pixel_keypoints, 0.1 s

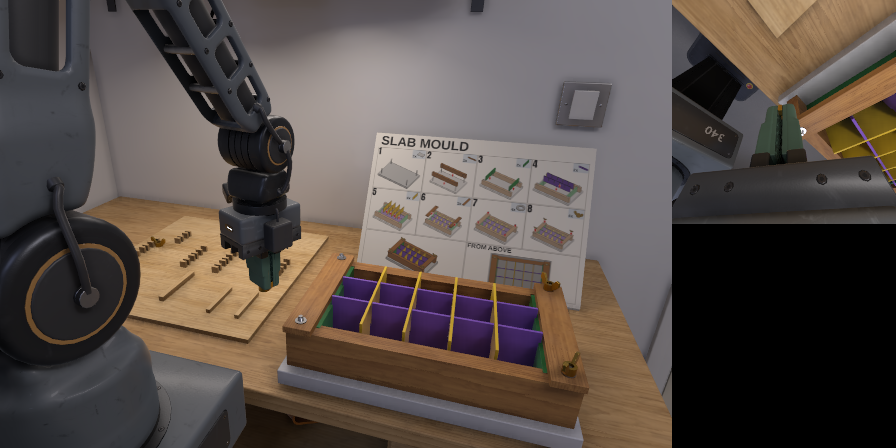R -101 71 633, -2 92 40, 72 -27 64, 3. Base. Camera 463, 1 -92 -39

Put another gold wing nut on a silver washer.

R454457453452588456461580454 B500500500
